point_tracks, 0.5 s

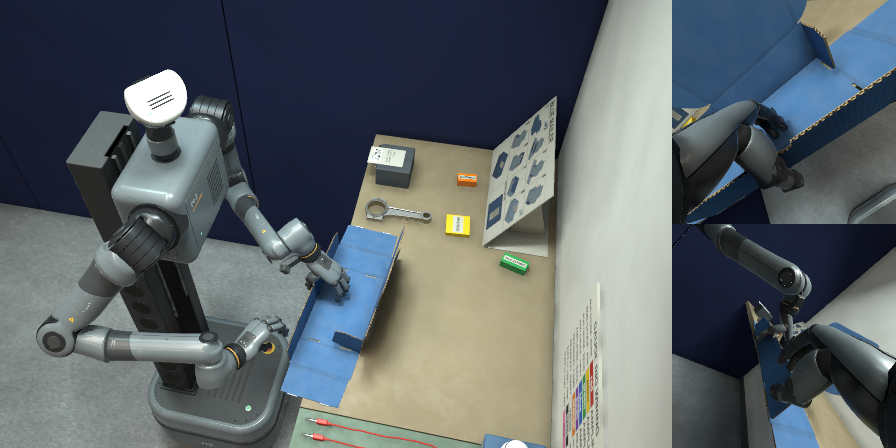R -167 294 1748, 48 26 84, 44 -90 3, 31, tips 17 23 123, 26 71 125, 6 71 124, -15 71 121. L -33 190 1903, -11 61 79, -95 -31 11, 68, tips 17 -5 124, 28 -91 125, 6 -88 125, -16 -89 121. Base. Camera 2406, -2 -64 -77
0: (243.6, 330.2, 1.647)
1: (266.6, 344.8, 1.747)
2: (275.2, 327.1, 1.749)
3: (0.017, 0.023, 0.123)
4: (0.026, 0.071, 0.125)
5: (0.006, 0.071, 0.124)
6: (-0.015, 0.071, 0.121)
10: (327.4, 266.4, 1.808)
11: (308.6, 285.0, 1.907)
12: (338.0, 294.9, 1.898)
13: (0.017, -0.005, 0.124)
14: (0.028, -0.091, 0.125)
15: (0.006, -0.088, 0.125)
16: (-0.016, -0.089, 0.121)
base: (0.000, 0.000, 0.000)

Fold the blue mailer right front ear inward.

0: (234.1, 338.6, 1.683)
1: (262.9, 353.2, 1.774)
2: (269.8, 334.9, 1.775)
3: (0.016, 0.023, 0.124)
4: (0.026, 0.070, 0.124)
10: (328.3, 268.3, 1.813)
11: (309.8, 286.5, 1.912)
12: (336.6, 296.0, 1.904)
13: (0.017, -0.010, 0.124)
14: (0.028, -0.086, 0.125)
15: (0.006, -0.086, 0.124)
16: (-0.016, -0.082, 0.121)
